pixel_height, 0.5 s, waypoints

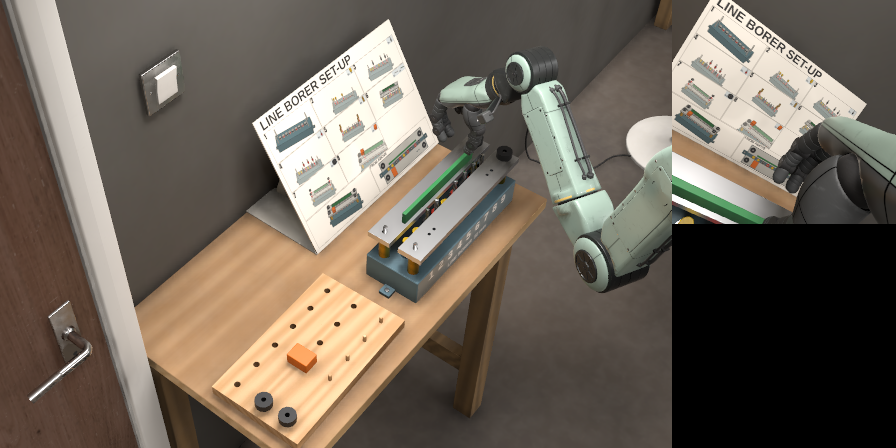R 229 1233 1367, 0 100 1, -68 -1 73, 37, tips 19 28 149, 31 84 150, 8 84 150, -13 48 80. Base. Camera 1426, 0 73 68, 100 0 0

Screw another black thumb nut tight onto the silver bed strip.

R398199192499467500500t500500500i500500500m500500500r500500499 B500500500
